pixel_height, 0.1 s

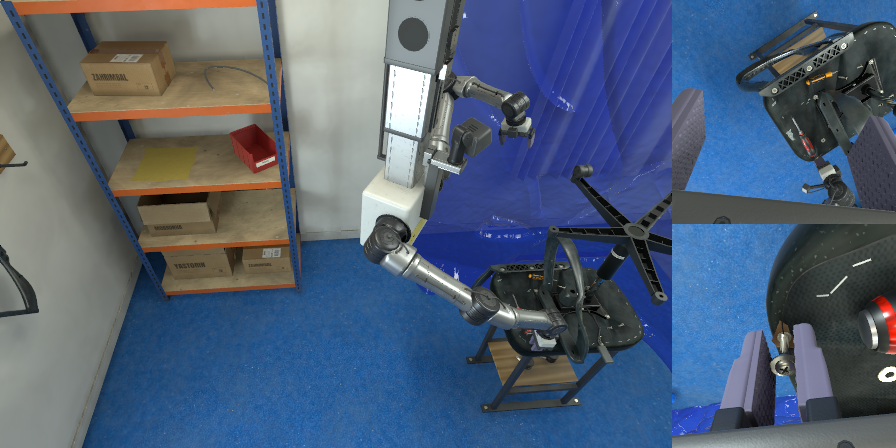R 756 1474 780, 0 100 1, 6 0 100, 16. L 701 945 1372, 33 94 6, 78 -24 -58, 94. Base. Camera 1585, -1 72 70, 100 1 0

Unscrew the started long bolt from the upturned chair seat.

R535344111500500500515 L516140640 B500500500
